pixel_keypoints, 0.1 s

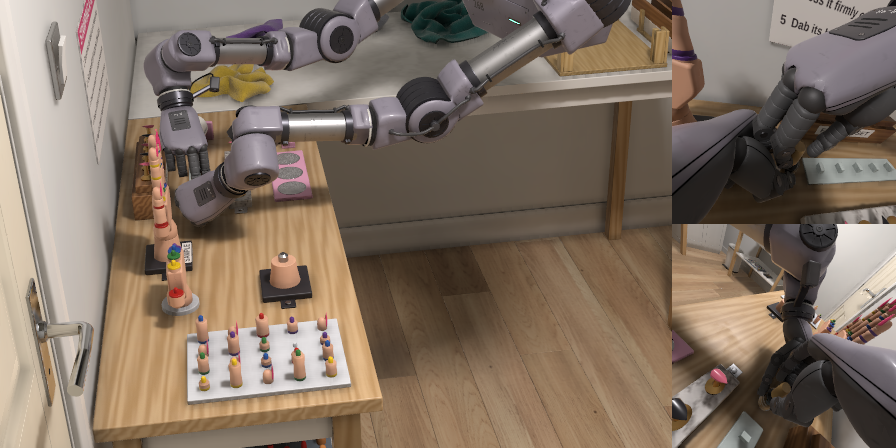R -250 -76 2036, 6 89 45, 29 42 -86, 24, tips 15 29 124, 22 67 125, 5 69 125, -12 42 60, -27 38 55. L -249 -34 2048, -5 27 96, 94 -30 14, 7, tips 13 -32 124, 22 -64 125, 5 -45 63, -12 -43 56, -28 -40 51. Base. Camera 949, -5 -88 -47

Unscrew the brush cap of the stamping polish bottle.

R355345500360429501365444499t500499500i500501500m500498500r500499505l500500504 L360441500369468500359473500t507469486i497530485m500500500r500500500l500500500
